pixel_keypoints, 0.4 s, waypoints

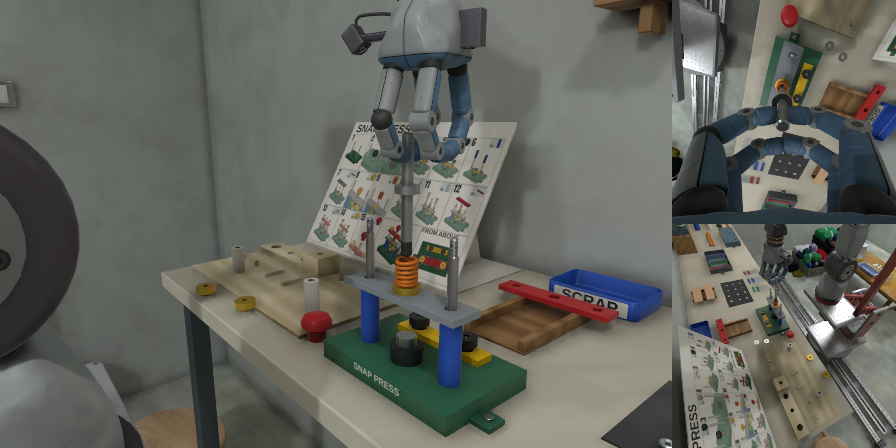R 87 -59 466, 3 97 24, 57 -22 79, 6, tips 19 -12 130, 18 10 131, -18 6 129, -18 -6 129. Camera 1104, -2 -97 -22

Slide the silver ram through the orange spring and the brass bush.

R589231505583427511591422499t500508495i500487492m500490493r500510493
